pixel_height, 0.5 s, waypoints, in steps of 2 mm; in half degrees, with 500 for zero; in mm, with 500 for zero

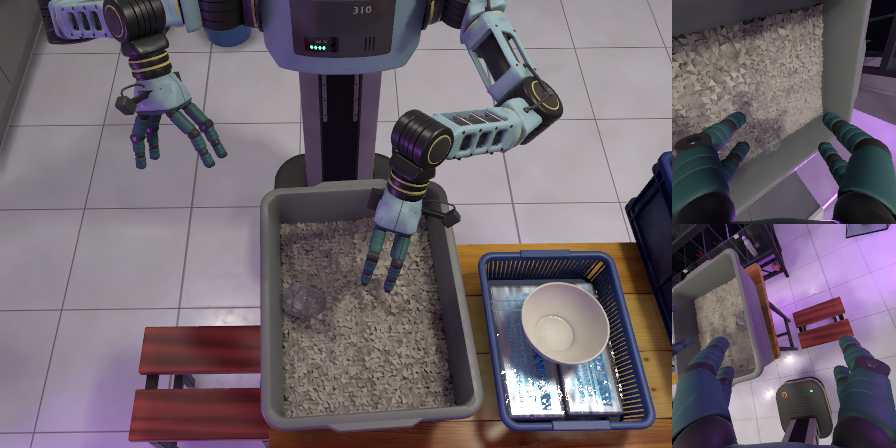R -254 791 580, 18 83 -53, -92 33 21, 112, tips 19 -66 131, 19 66 131, -19 66 131, -19 -66 131. L 72 871 426, -22 86 -47, -18 -51 -84, 80, tips 19 48 131, 19 -48 131, -19 -48 131, -19 48 131. Camera 1921, 0 87 50, 100 0 0

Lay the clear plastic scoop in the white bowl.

R179155565500500500499i500500500m500500500r500501500 L314273503508477526501t500500500i500500500m500500501r500500500
